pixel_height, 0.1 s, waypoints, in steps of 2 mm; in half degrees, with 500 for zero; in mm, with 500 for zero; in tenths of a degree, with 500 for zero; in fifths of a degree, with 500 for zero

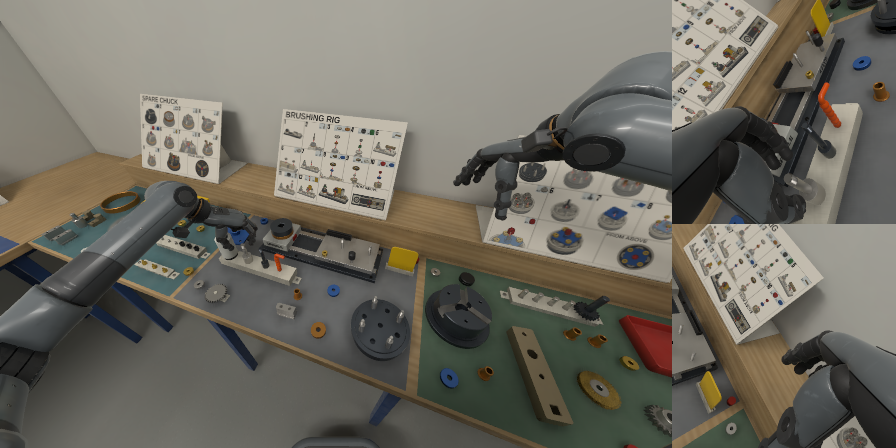R 291 258 375, 0 100 -1, -17 1 99, 96, tips 17 -13 122, 29 106 123, 6 107 125, -18 107 121. L -286 491 460, 0 100 0, -86 0 -51, 39, tips 17 -19 123, 26 -75 125, 6 -75 124, -13 -40 67. Base. Head 0 42. Camera 1467, 0 67 74, 100 0 0

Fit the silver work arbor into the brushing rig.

R479194604500501500500 L244251468500500500501t500500500i500500500m500500500r500500500 E505500
